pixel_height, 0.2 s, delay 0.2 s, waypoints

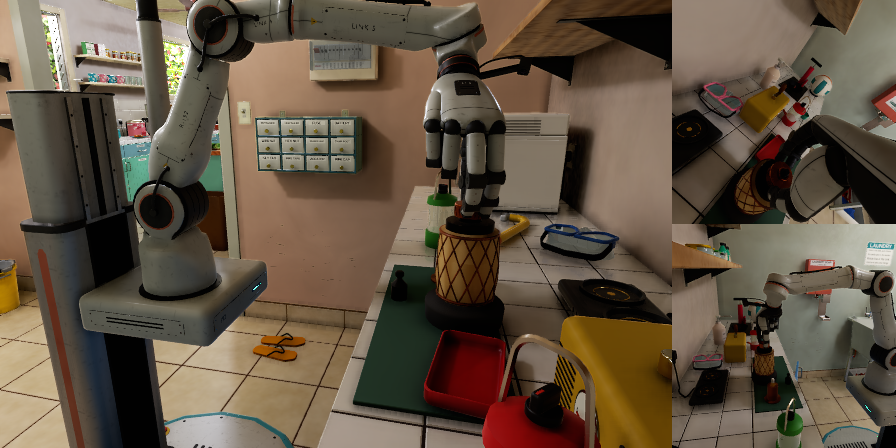R 207 139 629, 0 100 0, -11 0 -99, 39, tips 21 34 176, 34 94 178, 9 96 178, -14 60 80, -31 59 73. Base. Camera 342, 0 27 96, 100 1 0

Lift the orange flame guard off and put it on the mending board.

R471199205500428498485t502518496i498490497m500490497r500501499l500501500 B500500500
